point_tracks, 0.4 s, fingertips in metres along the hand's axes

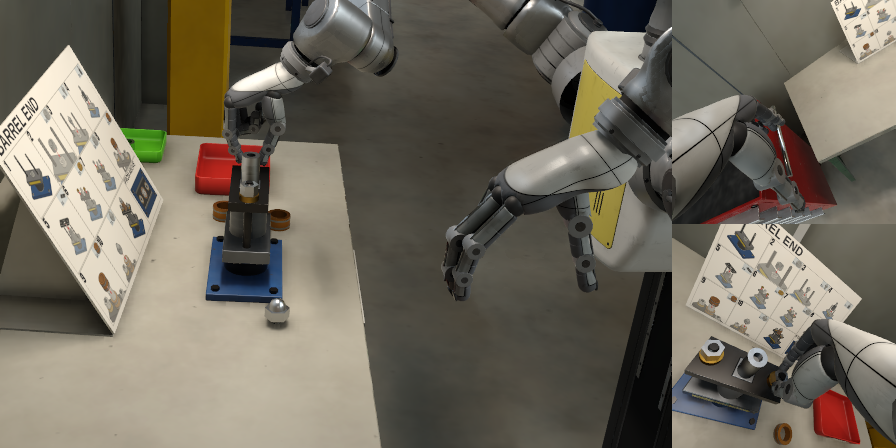R -127 -102 1492, -8 89 45, -99 -13 7, 6, tips 16 34 134, 17 65 135, 7 48 69, -11 45 62. L 168 46 911, -8 89 45, 99 1 15, 104, tips 9 10 133, 25 -112 135, 7 -113 135, -11 -113 131. Base. Camera 750, 8 -89 -44
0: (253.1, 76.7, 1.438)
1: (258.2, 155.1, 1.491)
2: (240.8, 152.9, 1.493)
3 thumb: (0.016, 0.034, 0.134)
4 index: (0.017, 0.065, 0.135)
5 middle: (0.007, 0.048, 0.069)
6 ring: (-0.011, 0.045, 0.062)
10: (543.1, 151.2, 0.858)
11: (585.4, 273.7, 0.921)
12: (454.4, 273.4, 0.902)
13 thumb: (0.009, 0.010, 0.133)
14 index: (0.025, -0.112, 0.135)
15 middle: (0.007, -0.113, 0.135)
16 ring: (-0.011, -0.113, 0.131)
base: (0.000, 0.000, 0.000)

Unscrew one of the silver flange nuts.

0: (253.5, 76.3, 1.439)
1: (256.6, 153.6, 1.495)
2: (243.2, 153.8, 1.490)
3 thumb: (0.016, 0.038, 0.132)
4 index: (0.018, 0.061, 0.133)
6 ring: (-0.011, 0.045, 0.061)
